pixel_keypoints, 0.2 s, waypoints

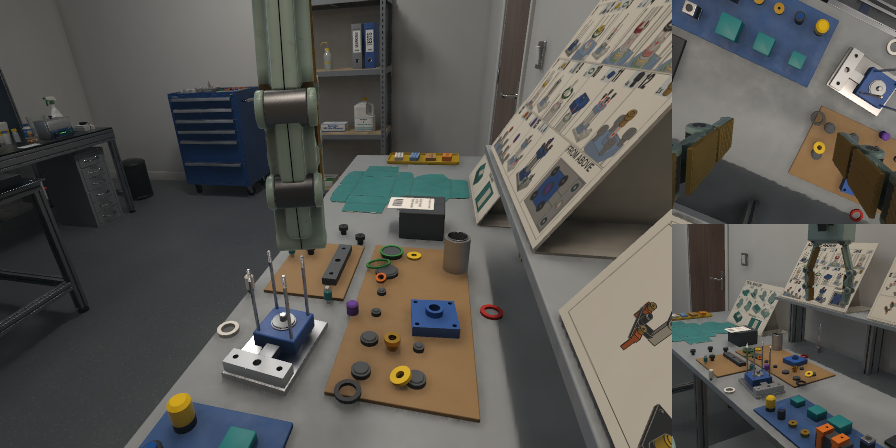R -27 -26 314, 5 91 41, -4 -40 91, 110. Camera 1248, -5 -91 -42

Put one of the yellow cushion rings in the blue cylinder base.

R506298820512490911510455676
